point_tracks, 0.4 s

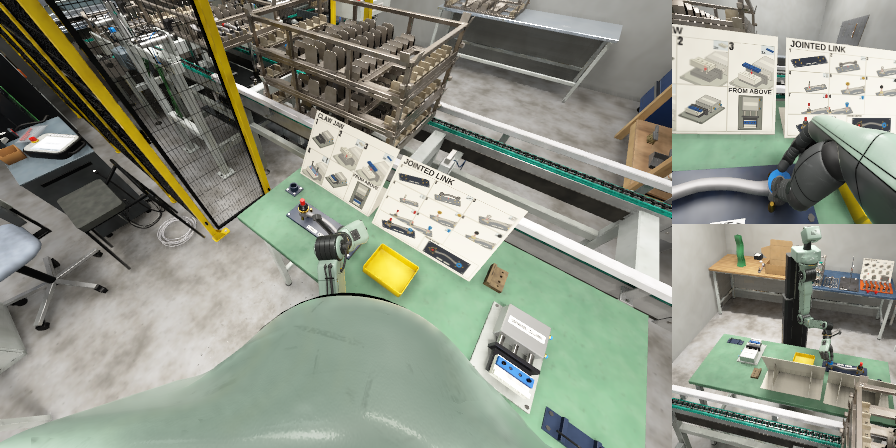R 37 35 878, -21 15 97, 89 -37 26, 2, tips 20 40 147, 22 70 149, 8 52 89, -13 48 79. Base. Camera 1674, 0 -57 -82
0: (354.1, 228.3, 0.763)
1: (342.2, 233.5, 0.876)
2: (347.3, 231.3, 0.881)
3: (0.020, 0.040, 0.147)
4: (0.022, 0.070, 0.149)
5: (0.008, 0.052, 0.089)
6: (-0.013, 0.048, 0.079)
base: (0.000, 0.000, 0.000)

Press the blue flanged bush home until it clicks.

0: (354.1, 228.3, 0.763)
1: (342.4, 233.4, 0.876)
2: (347.1, 231.4, 0.881)
3: (0.020, 0.047, 0.146)
4: (0.022, 0.066, 0.147)
5: (0.008, 0.053, 0.088)
6: (-0.014, 0.048, 0.078)
